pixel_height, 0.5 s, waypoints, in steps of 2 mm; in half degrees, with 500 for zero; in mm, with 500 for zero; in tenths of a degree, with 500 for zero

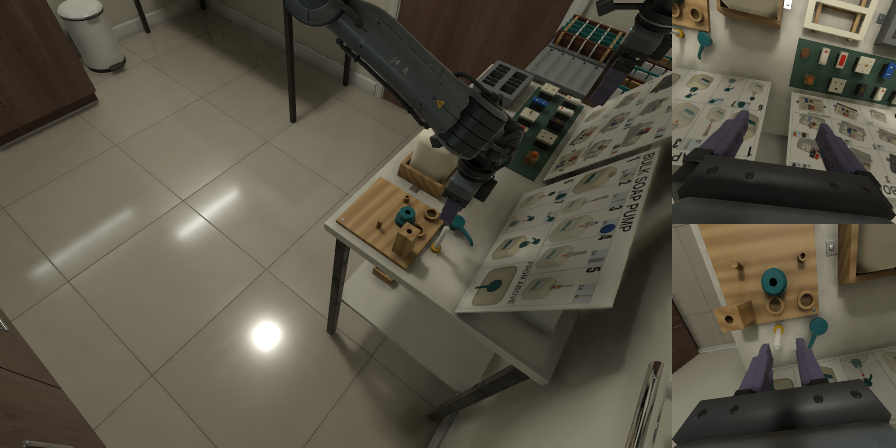R 277 593 459, 0 100 1, 63 -1 78, 34. L 578 415 656, 0 100 0, 63 0 78, 94. Base. Camera 1505, 5 82 57, 100 -6 0

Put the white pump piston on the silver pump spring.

R450219451500500500500 L606085545 B500500500
